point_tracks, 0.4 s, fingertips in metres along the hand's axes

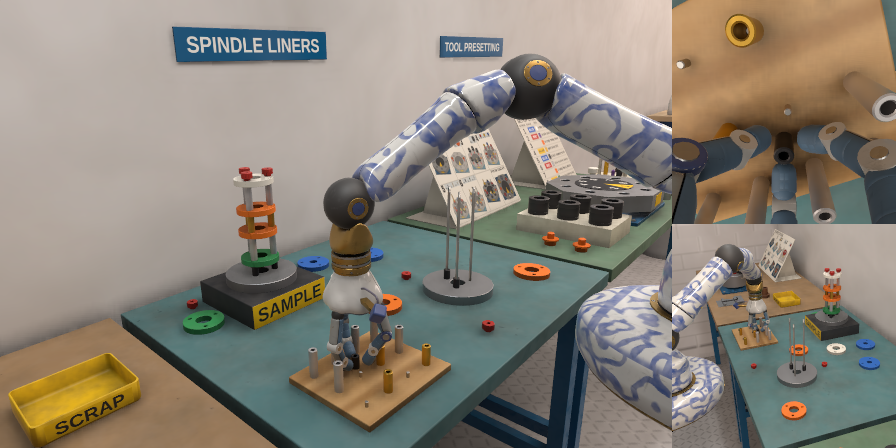R 31 210 796, 5 96 29, -99 0 15, 22, tips 0 -19 147, 17 10 146, -17 10 147. Base. Camera 1289, -4 -96 -29
0: (351.3, 285.6, 0.761)
1: (367.3, 355.3, 0.793)
2: (341.1, 354.3, 0.799)
3 thumb: (0.000, -0.019, 0.147)
4 index: (0.017, 0.010, 0.146)
5 middle: (-0.017, 0.010, 0.147)
base: (0.000, 0.000, 0.000)

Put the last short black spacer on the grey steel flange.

0: (351.1, 285.9, 0.761)
1: (363.9, 355.5, 0.793)
2: (343.9, 354.7, 0.798)
3 thumb: (0.000, -0.014, 0.147)
4 index: (0.013, 0.007, 0.147)
5 middle: (-0.013, 0.007, 0.147)
